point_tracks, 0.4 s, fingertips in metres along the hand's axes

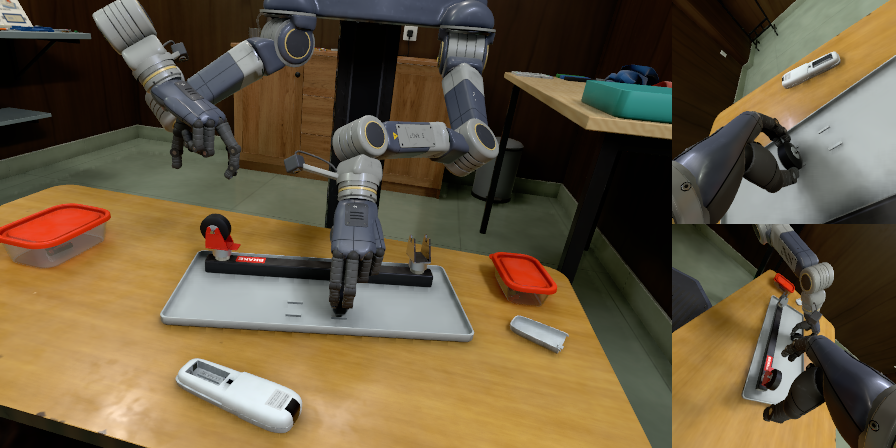R -223 -99 736, -8 92 39, 97 16 -18, 83, tips 14 -3 125, 23 95 126, 7 96 126, -10 40 66, -22 39 59. L 7 101 671, -8 91 40, -1 -40 92, 40, tips 16 -19 124, 24 -73 125, 6 -75 125, -10 -43 56, -22 -42 51. Base. Camera 901, 8 -91 -40
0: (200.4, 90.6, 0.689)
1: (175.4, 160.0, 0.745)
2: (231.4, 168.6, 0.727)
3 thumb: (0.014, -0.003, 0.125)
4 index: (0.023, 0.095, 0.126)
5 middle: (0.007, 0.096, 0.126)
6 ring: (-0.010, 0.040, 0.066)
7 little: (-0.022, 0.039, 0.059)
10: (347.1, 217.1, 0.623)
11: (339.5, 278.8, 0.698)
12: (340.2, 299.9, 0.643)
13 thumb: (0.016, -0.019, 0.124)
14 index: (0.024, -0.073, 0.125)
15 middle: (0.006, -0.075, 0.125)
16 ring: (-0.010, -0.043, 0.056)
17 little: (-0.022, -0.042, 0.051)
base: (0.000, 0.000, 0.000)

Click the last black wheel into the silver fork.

0: (195.2, 83.0, 0.699)
1: (171.7, 151.9, 0.757)
2: (226.2, 160.3, 0.736)
3 thumb: (0.015, -0.003, 0.125)
5 middle: (0.006, 0.096, 0.126)
7 little: (-0.021, 0.039, 0.060)
10: (347.1, 217.5, 0.623)
11: (339.6, 281.5, 0.692)
12: (340.1, 297.3, 0.650)
13 thumb: (0.016, -0.035, 0.121)
14 index: (0.023, -0.066, 0.124)
15 middle: (0.006, -0.064, 0.122)
16 ring: (-0.010, -0.042, 0.056)
17 little: (-0.021, -0.041, 0.052)
